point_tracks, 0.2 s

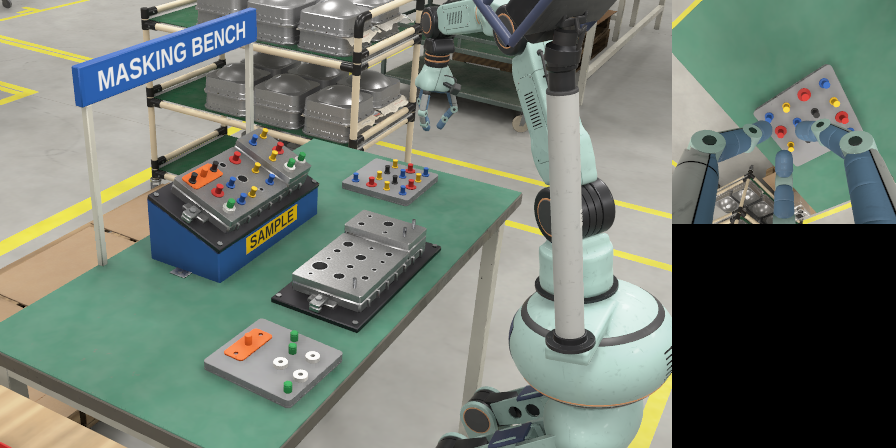R 235 -250 2132, -4 89 46, -100 -6 4, 26, tips 0 -21 147, 18 11 146, -18 11 146. Base. Camera 949, 4 -88 -46
0: (434.5, 75.1, 2.077)
1: (439.6, 122.6, 2.131)
2: (420.8, 121.5, 2.133)
3: (0.000, -0.021, 0.147)
4: (0.018, 0.011, 0.146)
5: (-0.018, 0.011, 0.146)
base: (0.000, 0.000, 0.000)

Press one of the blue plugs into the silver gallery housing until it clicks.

0: (433.0, 81.3, 2.114)
1: (437.9, 128.4, 2.165)
2: (419.5, 126.3, 2.173)
